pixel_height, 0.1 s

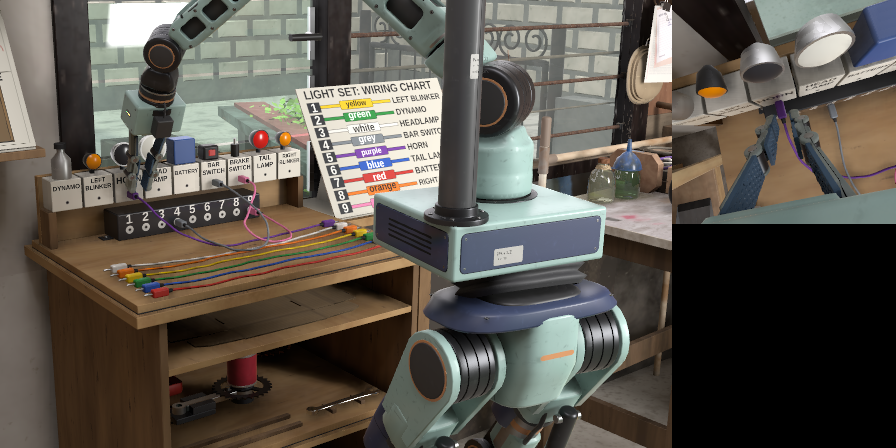R -363 395 1766, -26 90 35, 80 1 60, 19. Camera 530, 0 26 97, 100 -1 0

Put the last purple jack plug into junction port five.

R158171152499515500500
